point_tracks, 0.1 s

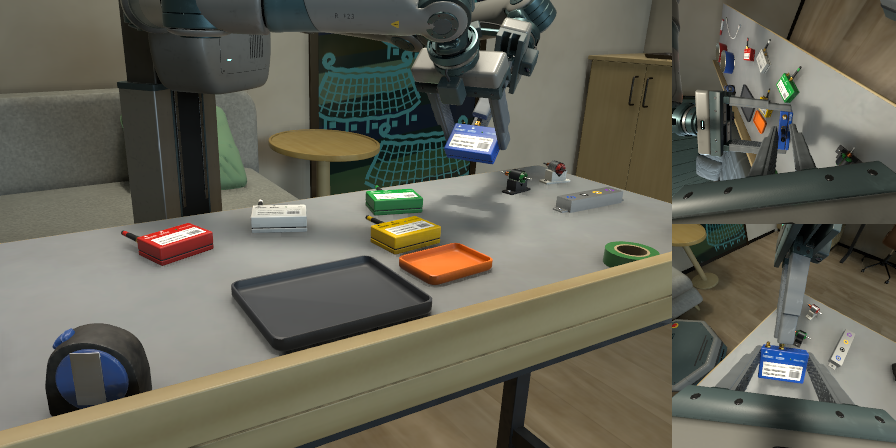R 228 -142 956, 35 53 77, 83 20 -52, 79. L 240 -176 976, -44 81 -38, 13 47 87, 22. Camera 1095, 0 -94 -34
0: (461.8, 82.3, 0.863)
1: (447.0, 131.4, 0.981)
2: (505.5, 139.1, 0.930)
10: (504.5, 64.6, 1.021)
11: (479.3, 124.1, 0.994)
12: (481.5, 108.2, 0.958)

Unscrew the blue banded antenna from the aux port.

0: (461.9, 82.1, 0.863)
1: (451.0, 131.8, 0.978)
2: (501.2, 138.4, 0.934)
10: (504.5, 64.8, 1.022)
11: (486.8, 124.8, 0.987)
12: (473.8, 108.0, 0.966)
